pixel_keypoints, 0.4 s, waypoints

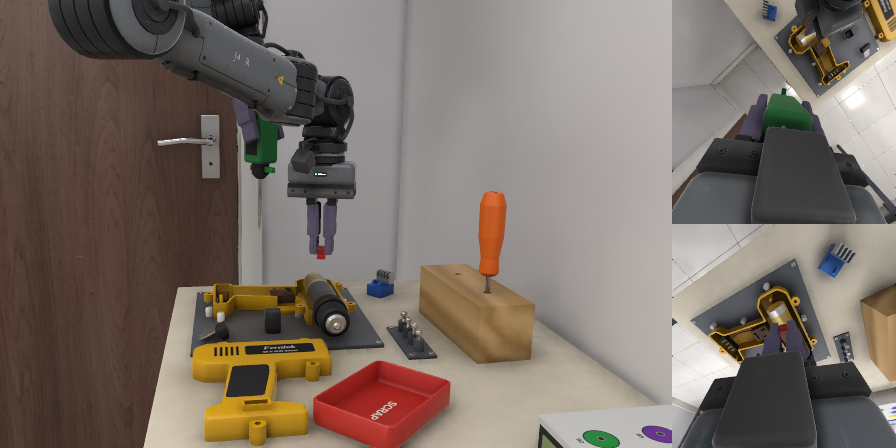R -21 31 934, -2 98 19, 99 4 -9, 11. L -119 -148 1037, 22 97 -3, -64 12 -76, 46. Base. Camera 297, 2 -98 -19

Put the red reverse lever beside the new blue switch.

R501409511494529504505527517 L411258500414363504439363497 B500500500
